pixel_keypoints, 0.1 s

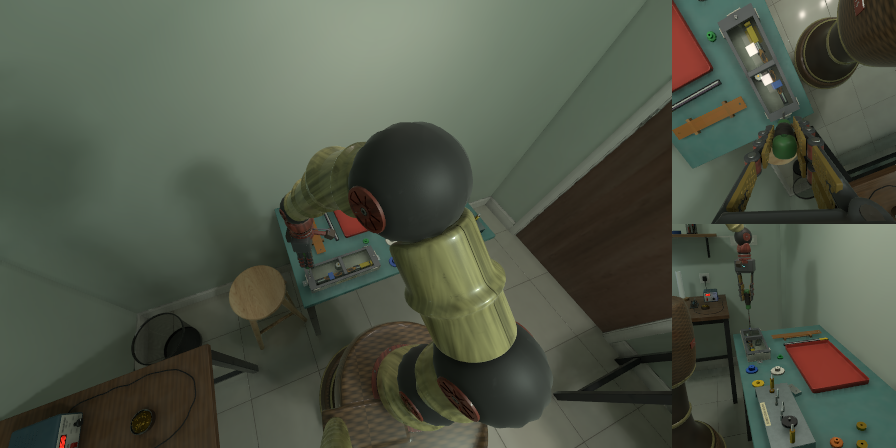R -94 115 849, 1 56 83, -5 83 -56, 31. Base. Camera 1741, 0 -55 -83

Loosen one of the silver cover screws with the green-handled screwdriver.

R466524496472547485468554508 B500500500
